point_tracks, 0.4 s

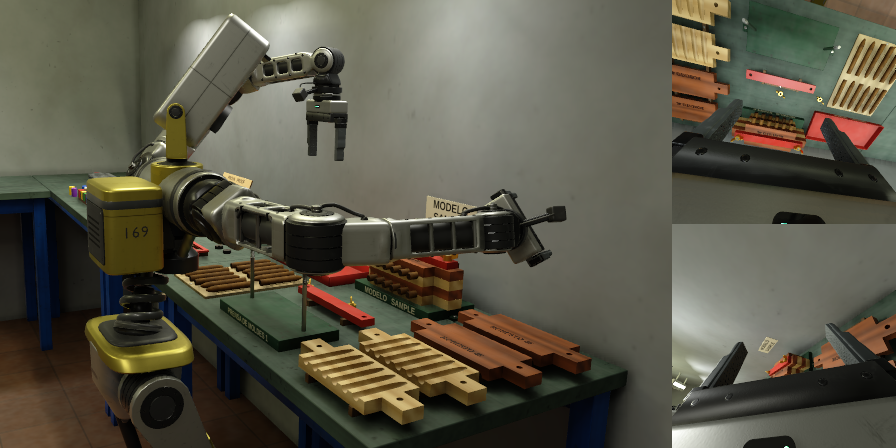R 349 3 1223, 50 -4 86, 46 86 -22, 110. L -25 -165 1563, -3 98 19, -53 -18 83, 110. Base. Camera 1400, 3 -98 -19
0: (508.2, 228.1, 1.119)
1: (508.2, 194.5, 1.237)
2: (545.3, 256.1, 1.209)
10: (325.8, 99.7, 1.539)
11: (310.4, 149.6, 1.616)
12: (339.2, 154.8, 1.509)
base: (0.000, 0.000, 0.000)

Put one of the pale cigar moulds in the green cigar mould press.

0: (504.5, 242.0, 1.120)
1: (468.7, 240.9, 1.252)
2: (536.1, 268.6, 1.217)
10: (325.7, 99.7, 1.539)
11: (310.4, 149.6, 1.617)
12: (339.1, 154.9, 1.509)
